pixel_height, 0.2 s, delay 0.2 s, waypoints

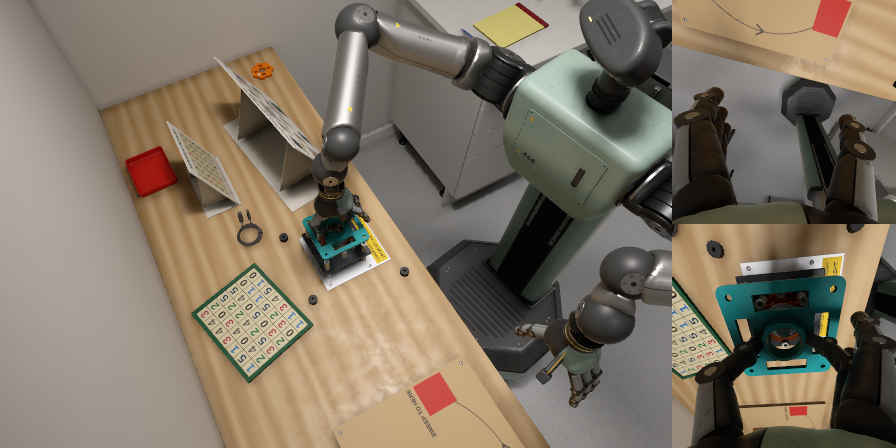R -43 1070 639, 1 100 0, 89 -1 46, 47, tips 0 -33 144, 23 80 144, 0 32 146, -23 80 144. L 368 944 257, 0 100 0, -61 0 80, 126, tips 0 76 145, 23 -74 147, 0 -74 147, -23 -74 147. Base. Camera 1222, -3 86 51, 100 4 0

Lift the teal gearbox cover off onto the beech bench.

R346233172500520500485t500522494i500498501m500467489r500498501 L550360277500500500500
